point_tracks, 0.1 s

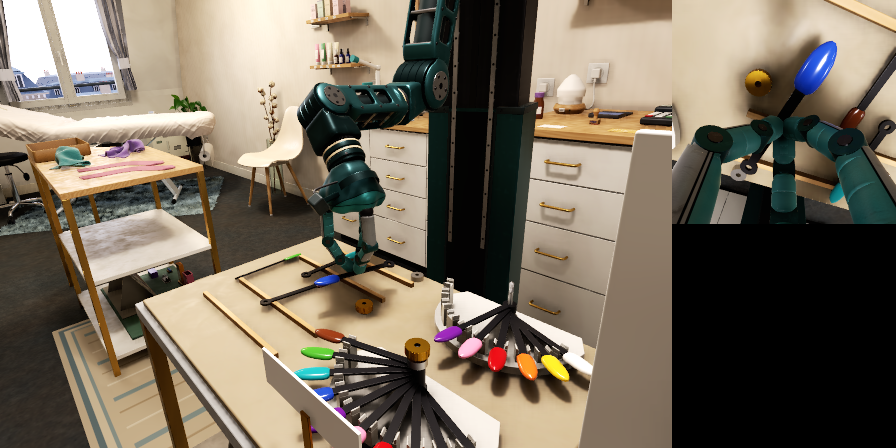R 30 61 677, 7 95 31, -49 -24 84, 0, tips 0 -9 152, 6 3 153, -6 4 152. Base. Camera 377, -6 -93 -35
0: (350.1, 187.2, 0.640)
1: (357.7, 263.7, 0.669)
2: (351.0, 259.8, 0.686)
3: (0.000, -0.009, 0.152)
4: (0.006, 0.003, 0.153)
5: (-0.006, 0.004, 0.152)
base: (0.000, 0.000, 0.000)

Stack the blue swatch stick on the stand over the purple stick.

0: (384.6, 174.3, 0.618)
1: (384.6, 257.5, 0.628)
2: (377.5, 254.6, 0.646)
3: (0.000, 0.000, 0.147)
4: (-0.006, -0.003, 0.145)
5: (0.004, -0.002, 0.145)
